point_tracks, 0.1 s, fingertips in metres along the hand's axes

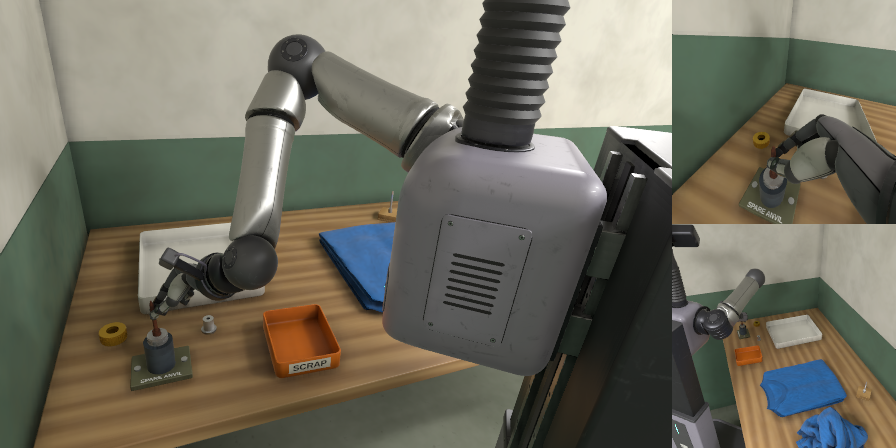R -270 129 645, -69 72 10, -32 -42 85, 0, tips 13 31 104, 14 45 105, 5 37 54, -8 35 48. Base. Camera 526, 7 -90 -43
0: (207.8, 251.4, 0.633)
1: (155.3, 312.3, 0.636)
2: (155.7, 304.4, 0.653)
3 thumb: (0.013, 0.031, 0.104)
4 index: (0.014, 0.045, 0.105)
5 middle: (0.005, 0.037, 0.054)
6 ring: (-0.008, 0.035, 0.048)
base: (0.000, 0.000, 0.000)

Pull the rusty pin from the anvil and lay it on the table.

0: (208.6, 235.1, 0.623)
1: (155.4, 296.9, 0.627)
2: (156.0, 289.3, 0.644)
3 thumb: (0.014, 0.037, 0.102)
4 index: (0.015, 0.038, 0.103)
5 middle: (0.005, 0.037, 0.053)
